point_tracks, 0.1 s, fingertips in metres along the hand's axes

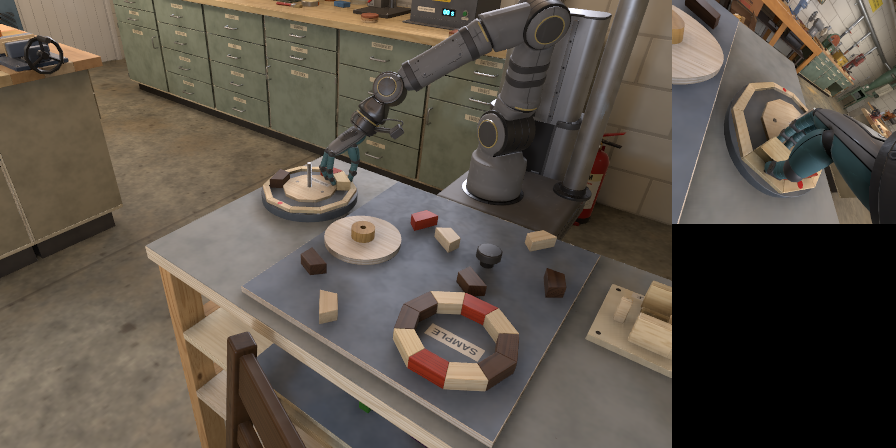R 10 -101 1063, -2 85 53, -96 13 -25, 26, tips 12 18 105, 18 57 106, 3 57 106. Base. Camera 535, 1 -84 -55
0: (341.3, 125.5, 1.000)
1: (349.5, 176.3, 1.068)
2: (329.6, 178.5, 1.057)
3 thumb: (0.012, 0.018, 0.105)
4 index: (0.018, 0.057, 0.106)
5 middle: (0.003, 0.057, 0.106)
base: (0.000, 0.000, 0.000)

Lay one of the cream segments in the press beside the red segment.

0: (341.2, 124.1, 0.999)
1: (350.6, 175.0, 1.068)
2: (328.3, 177.4, 1.055)
3 thumb: (0.012, 0.015, 0.105)
4 index: (0.018, 0.060, 0.106)
5 middle: (0.003, 0.060, 0.106)
